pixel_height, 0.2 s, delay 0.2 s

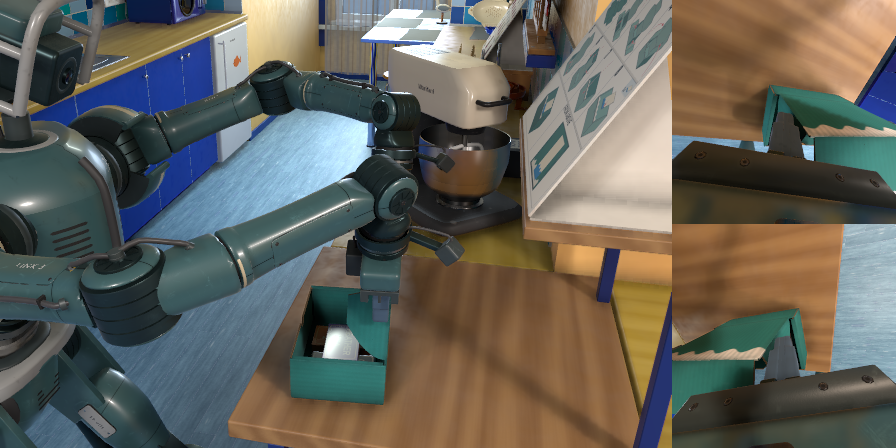R 64 498 787, 3 97 25, -11 26 -96, 0. L 89 499 995, -3 97 -25, -13 -25 -96, 0. Base. Camera 658, 0 42 91, 100 -1 0

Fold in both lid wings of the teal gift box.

R380308159501500500501 L387243158500500500500 B500500500
